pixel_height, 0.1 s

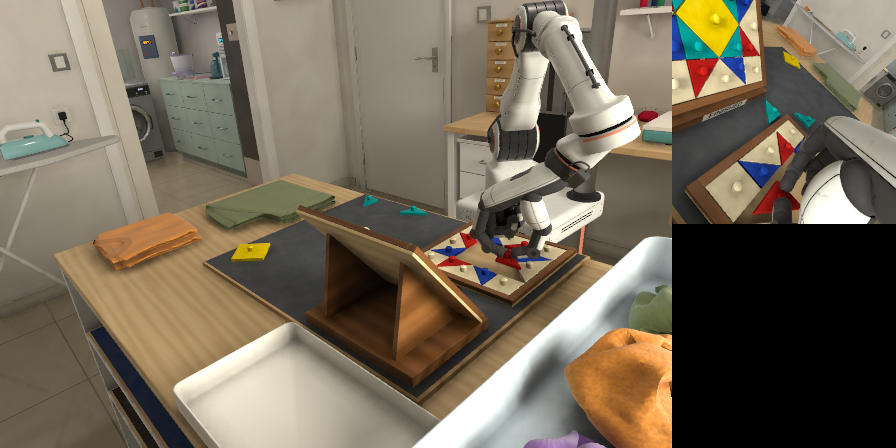R 283 460 817, -1 100 0, -84 -1 54, 1, tips 24 49 154, 26 79 156, 9 62 94, -14 59 84, -31 57 76. Base. Camera 510, -4 40 92, 99 10 0

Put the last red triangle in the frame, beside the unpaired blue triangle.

R508260045500502499499t500502499i500497499m500499500r500500500l501500500 B500500500
